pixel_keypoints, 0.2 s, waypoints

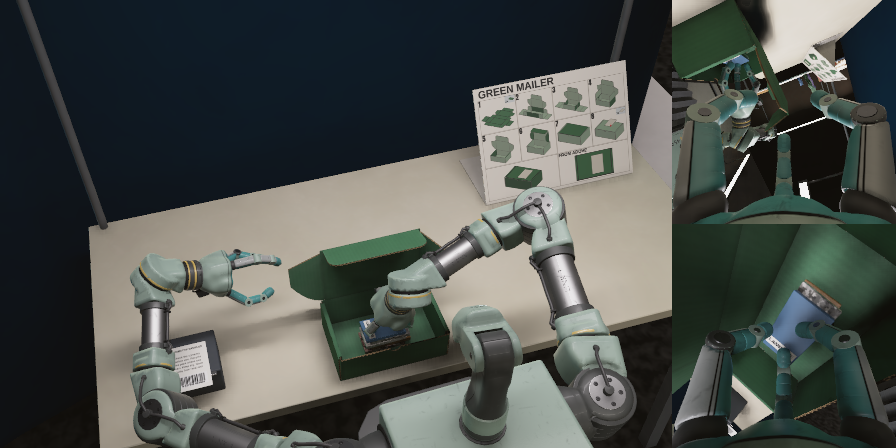R 99 209 1679, -17 37 91, 24 91 -32, 31, tips 0 -23 147, 20 12 146, -20 11 146. L -144 98 1618, 88 -2 47, -41 -54 74, 68, tips 0 42 147, 37 -21 147, -37 -21 147. Base. Camera 1409, -4 -71 -70

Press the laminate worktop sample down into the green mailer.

R559622504541623505550668502t500500500i519519505m500500500 L376566522423556525438578516i499500500m500500500 B500500500
